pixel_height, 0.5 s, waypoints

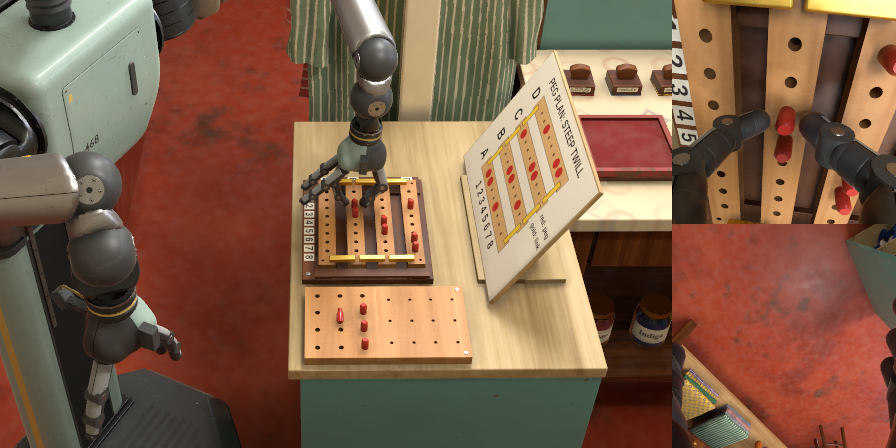R -254 1018 812, 0 100 0, 44 0 90, 126, tips 0 -75 145, 23 74 147, 0 74 147, -23 74 147. L 49 1266 1464, -10 99 -3, 99 10 2, 18, tips 0 19 145, 23 -95 136, 0 -17 147, -23 -98 134. Base. Camera 1300, 1 67 74, 100 -1 0

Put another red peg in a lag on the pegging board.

R127383282500500500500t500500500i500500500m500500500r500500500 L356213055501500499503t500501500i500493494m500497500r500495495 B500500500
